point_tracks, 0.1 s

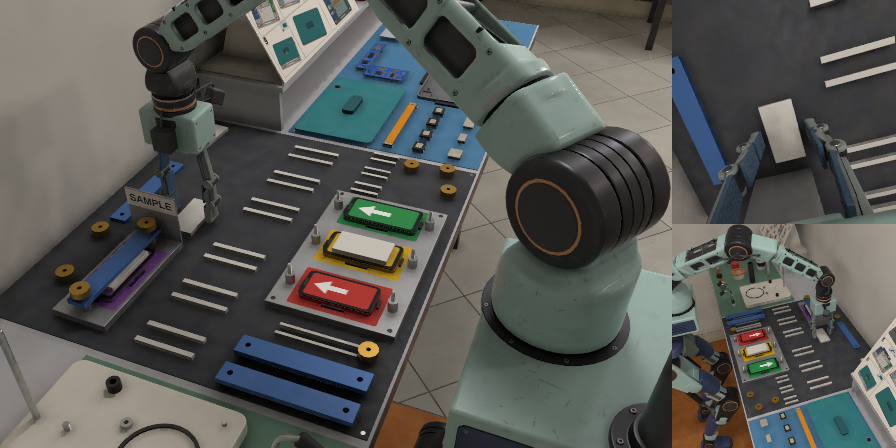R -240 -32 1119, 0 79 61, 93 22 -29, 60. Base. Camera 1477, 0 -79 -62
0: (180.2, 140.8, 1.046)
1: (169.6, 198.3, 1.131)
2: (211.5, 208.7, 1.108)
base: (0.000, 0.000, 0.000)

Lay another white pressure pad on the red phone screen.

0: (180.2, 144.2, 1.049)
1: (169.5, 201.1, 1.134)
2: (211.4, 211.6, 1.111)
